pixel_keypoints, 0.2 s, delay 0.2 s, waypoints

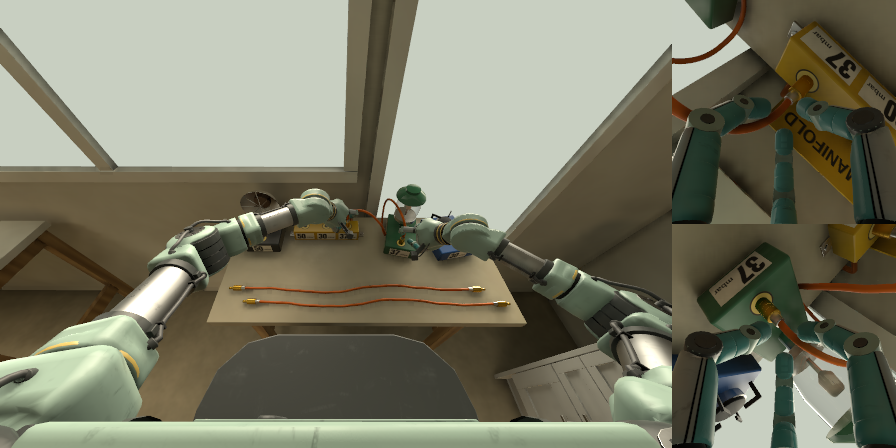R 247 36 755, -29 6 96, -22 -98 -1, 27, tips 0 -22 147, 19 11 146, -18 11 146. L 34 -25 809, 38 9 92, -34 94 5, 27, tips 0 21 146, 19 -11 146, -19 -11 146. Base. Head 0 48. Camera 1523, 0 -67 -75

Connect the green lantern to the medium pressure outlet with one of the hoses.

R610495403586516414580499420t500501499i499499500m500500500 L488463405496491415506470423t500500500i501499500m500500500 B500501500 E505501
